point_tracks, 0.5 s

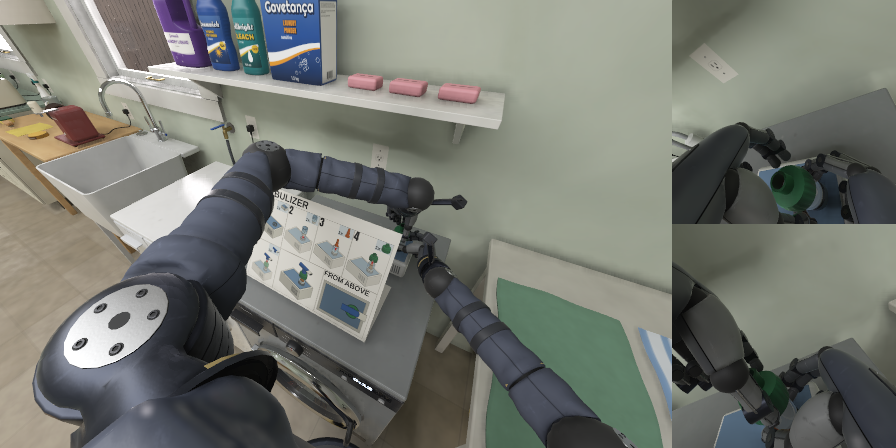R 205 51 748, -56 -13 82, 78 -42 47, 33, tips 16 20 125, 24 68 125, 6 68 125, -10 42 56, -22 42 51. L 199 16 720, 1 75 66, -11 66 -74, 57, tips 15 -10 124, 24 -83 125, 6 -83 125, -10 -41 66, -21 -39 60. Base. Head 42 42. Camera 644, 0 -74 -67
0: (436.2, 247.9, 0.650)
1: (395.5, 243.5, 0.735)
2: (406.6, 235.7, 0.760)
3: (0.016, 0.020, 0.125)
4: (0.024, 0.068, 0.125)
5: (0.006, 0.068, 0.125)
6: (-0.010, 0.042, 0.056)
7: (-0.022, 0.042, 0.051)
10: (409.7, 195.1, 0.641)
11: (403.1, 237.5, 0.691)
12: (400.6, 219.9, 0.749)
13: (0.015, -0.010, 0.124)
14: (0.024, -0.083, 0.125)
15: (0.006, -0.083, 0.125)
16: (-0.010, -0.041, 0.066)
17: (-0.021, -0.039, 0.060)
base: (0.000, 0.000, 0.000)
head: (0.731, 0.732)

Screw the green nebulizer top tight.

0: (435.5, 248.4, 0.652)
1: (396.6, 243.0, 0.741)
2: (404.5, 237.4, 0.759)
3: (0.017, 0.049, 0.116)
4: (0.022, 0.053, 0.122)
5: (0.006, 0.054, 0.120)
6: (-0.011, 0.043, 0.056)
7: (-0.021, 0.041, 0.052)
10: (409.8, 195.7, 0.643)
11: (414.0, 234.1, 0.705)
12: (390.0, 223.5, 0.740)
15: (0.006, -0.082, 0.125)
